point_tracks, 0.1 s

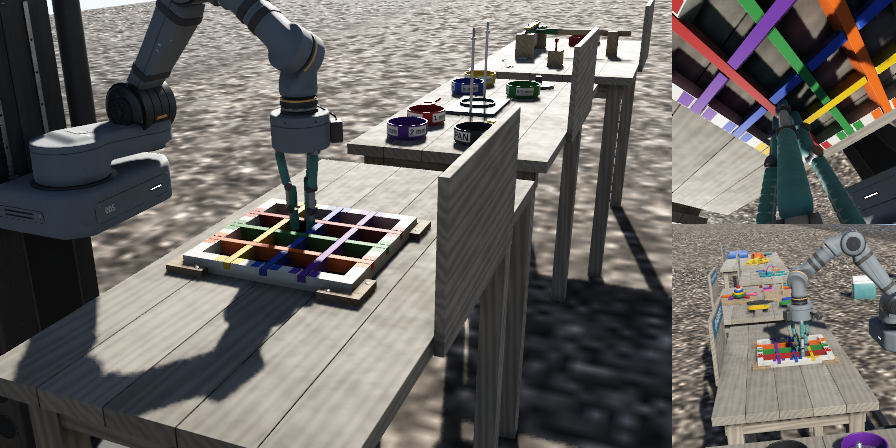R -55 -4 1323, 3 93 36, -41 34 -84, 20. Base. Camera 492, -2 -93 -36
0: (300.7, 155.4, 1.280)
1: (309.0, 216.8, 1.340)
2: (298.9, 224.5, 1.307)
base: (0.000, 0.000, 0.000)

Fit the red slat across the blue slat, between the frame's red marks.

0: (300.7, 155.3, 1.280)
1: (310.9, 215.4, 1.347)
2: (296.9, 226.0, 1.300)
